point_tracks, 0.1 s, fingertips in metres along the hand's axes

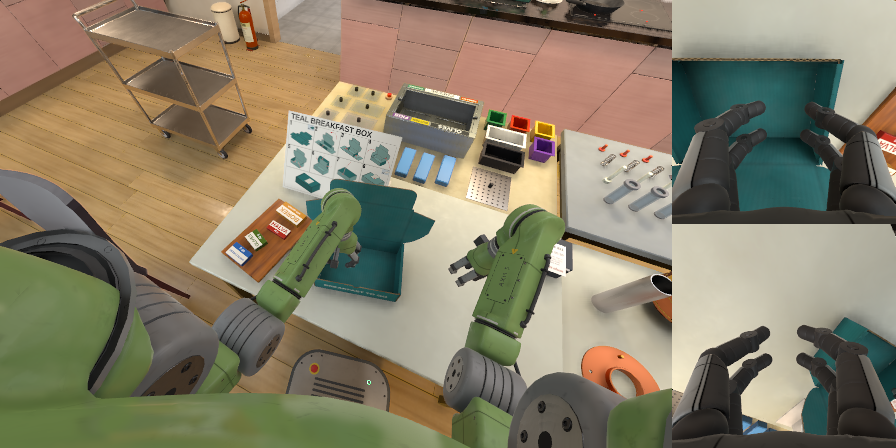R 359 139 712, -9 52 85, -94 23 -24, 30, tips 18 -23 147, 18 23 146, -18 23 146, -18 -23 146. L 11 101 787, 0 54 84, -98 -18 12, 43, tips 18 30 147, 18 -29 147, -18 -29 147, -18 29 147. Base. Camera 1617, 0 -53 -85
0: (490.7, 255.3, 0.610)
1: (471.9, 270.6, 0.718)
2: (457.2, 275.5, 0.706)
3 thumb: (0.018, -0.023, 0.147)
4 index: (0.018, 0.023, 0.146)
5 middle: (-0.018, 0.023, 0.146)
6 ring: (-0.018, -0.023, 0.146)
10: (339.1, 236.7, 0.686)
11: (328.7, 254.1, 0.791)
12: (348.9, 258.2, 0.783)
13 thumb: (0.018, 0.030, 0.147)
14 index: (0.018, -0.029, 0.147)
15 middle: (-0.018, -0.029, 0.147)
16 ring: (-0.018, 0.029, 0.147)
base: (0.000, 0.000, 0.000)

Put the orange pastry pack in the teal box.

0: (490.6, 255.1, 0.610)
1: (471.9, 270.5, 0.718)
2: (457.0, 275.5, 0.707)
10: (323.6, 231.5, 0.694)
11: (310.2, 248.5, 0.800)
12: (339.7, 255.7, 0.787)
13 thumb: (0.018, 0.047, 0.147)
14 index: (0.018, -0.048, 0.147)
15 middle: (-0.018, -0.048, 0.147)
16 ring: (-0.018, 0.048, 0.147)
